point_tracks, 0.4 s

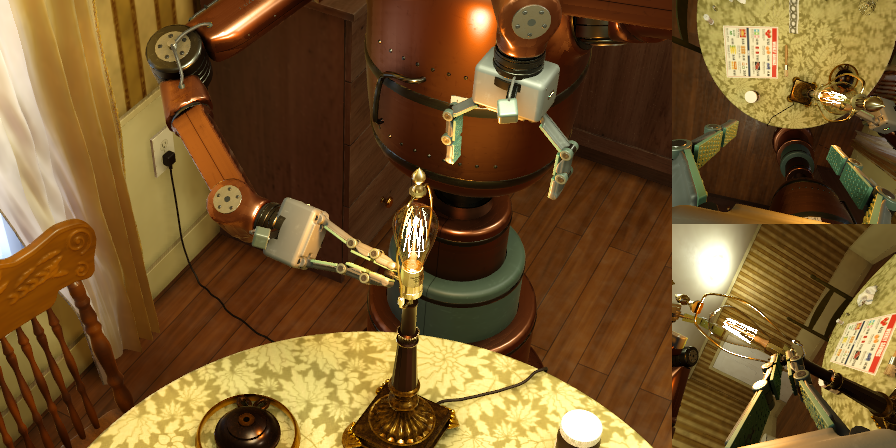R 68 69 1643, 85 36 -40, -38 93 3, 11. L 228 -65 1525, 0 74 67, -87 -34 37, 138. Camera 2261, 0 -74 -67
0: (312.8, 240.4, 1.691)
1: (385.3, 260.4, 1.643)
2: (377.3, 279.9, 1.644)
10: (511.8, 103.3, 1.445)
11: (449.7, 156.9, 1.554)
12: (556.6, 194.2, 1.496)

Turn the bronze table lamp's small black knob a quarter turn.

0: (312.8, 239.7, 1.691)
1: (383.7, 263.2, 1.642)
2: (378.9, 275.8, 1.644)
10: (511.7, 103.2, 1.445)
11: (449.6, 156.8, 1.554)
12: (556.5, 194.1, 1.496)
